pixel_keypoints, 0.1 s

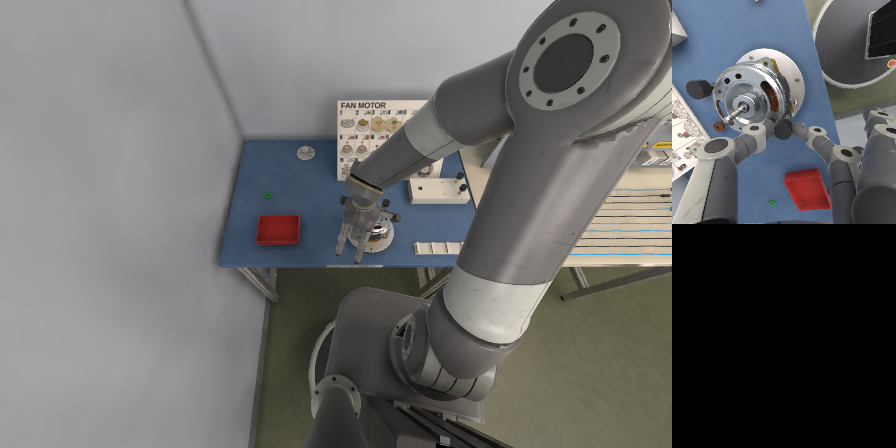R 81 4 829, 5 35 93, -40 86 -30, 21, tips 0 -24 176, 30 108 169, 0 20 177, -30 109 169. Base. Camera 873, 0 -47 -88

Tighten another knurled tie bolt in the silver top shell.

R523476503527496495521504505t500506498i500495503m500495499r500494504
